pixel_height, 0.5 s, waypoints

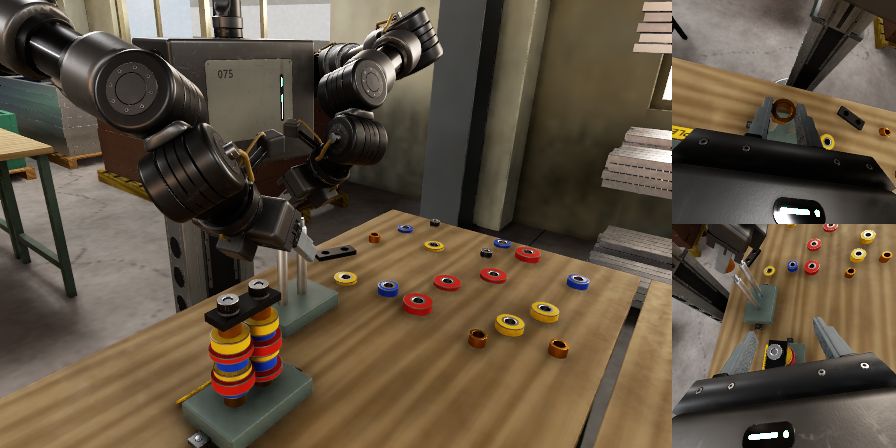R -70 261 564, 29 67 69, 92 0 -39, 78. L -89 287 791, -58 67 45, 61 -1 79, 31. Base. Camera 518, 1 37 93, 100 -2 0

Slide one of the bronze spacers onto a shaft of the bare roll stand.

R279245258500500500500 L283265112500502501470
